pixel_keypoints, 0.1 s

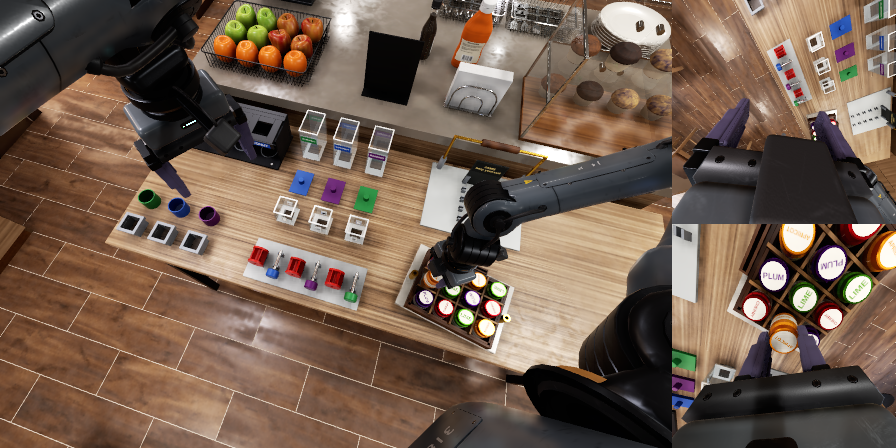R 248 122 744, 0 41 91, 29 87 -39, 38. L -170 -81 431, 0 40 91, 80 -55 24, 94. Base. Camera 1605, 0 -40 -91

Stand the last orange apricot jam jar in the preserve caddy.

R616555518598570506601582525 L338314501 B500500500
